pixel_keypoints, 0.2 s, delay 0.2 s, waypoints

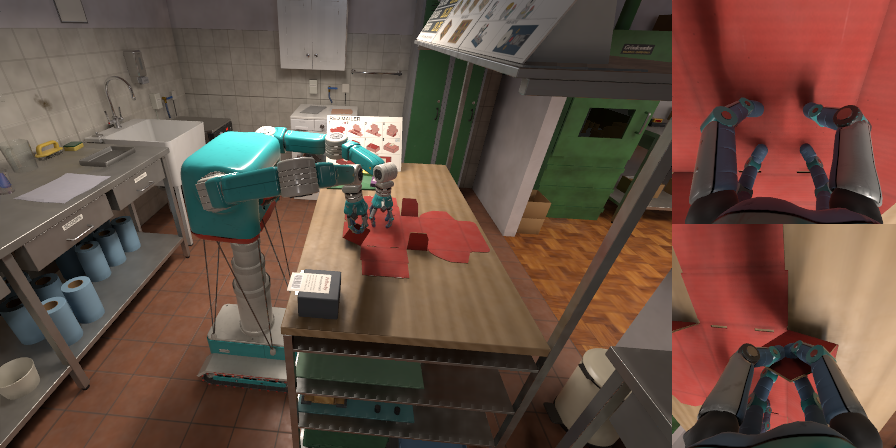R 85 21 1155, 18 85 50, -63 -29 72, 0, tips 0 -7 121, 8 0 122, 0 7 122, -7 0 122. L 180 -10 1316, -2 85 52, -76 33 -56, 60, tips 0 36 123, 37 0 123, 0 -37 123, -36 0 123. Base. Camera 688, 3 -85 -52

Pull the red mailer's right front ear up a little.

R510464505521509505520507499t500519486i468500472m500469472r531500472 L546460505535505503550493507t500501500i501500501m500500500r505500501 B500500500
